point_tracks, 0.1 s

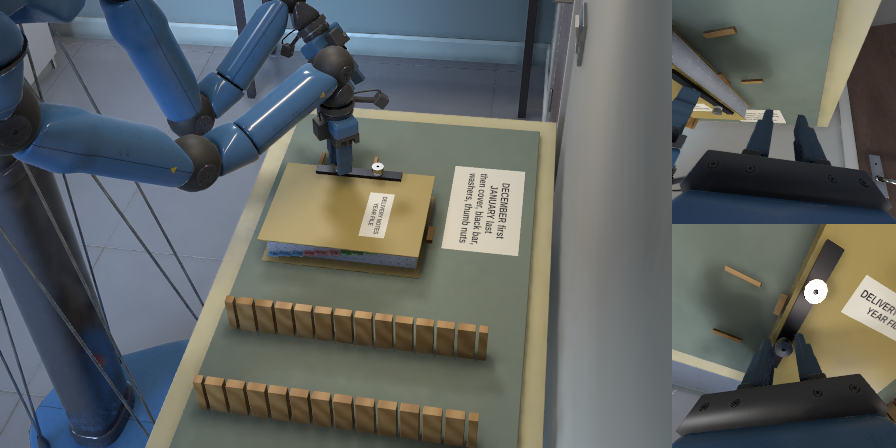R 8 -123 1780, 6 73 68, 40 61 -69, 32. L 34 -300 1893, 59 77 25, 53 -60 60, 31. Base. Camera 1214, -6 -73 -68
0: (336.0, 111.9, 1.698)
1: (334.1, 154.0, 1.797)
2: (344.6, 168.5, 1.762)
10: (317.5, 34.8, 1.863)
11: (357.4, 75.3, 1.908)
12: (344.9, 87.5, 1.877)
base: (0.000, 0.000, 0.000)

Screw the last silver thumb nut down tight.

0: (335.9, 111.9, 1.698)
1: (336.9, 158.5, 1.786)
2: (341.6, 163.9, 1.773)
